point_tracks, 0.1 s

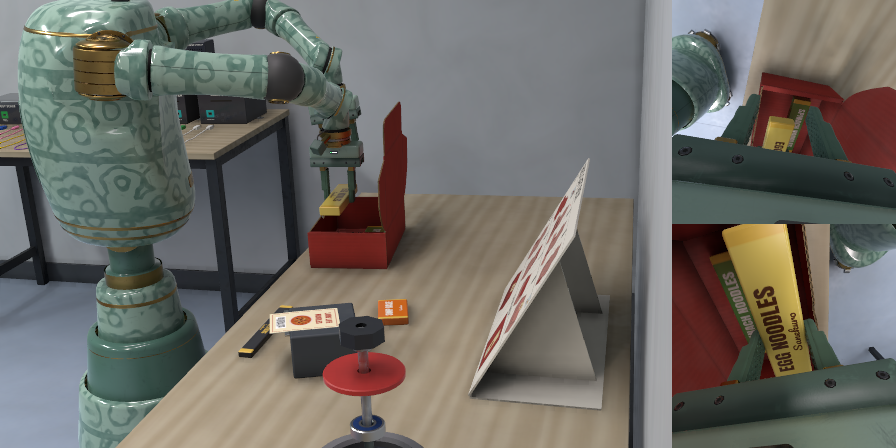R 9 -61 2001, 7 95 32, -97 -1 24, 45. L 15 -172 2114, 19 94 29, 96 -11 -26, 54. Base. Camera 686, -7 -95 -31
0: (335.2, 142.6, 1.962)
1: (353.2, 195.5, 1.993)
2: (324.7, 195.4, 2.008)
10: (331.8, 99.0, 2.079)
11: (356.8, 147.1, 2.104)
12: (326.4, 151.4, 2.123)
base: (0.000, 0.000, 0.000)

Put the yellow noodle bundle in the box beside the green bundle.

0: (336.3, 152.3, 1.968)
1: (353.7, 204.9, 1.999)
2: (326.3, 204.7, 2.014)
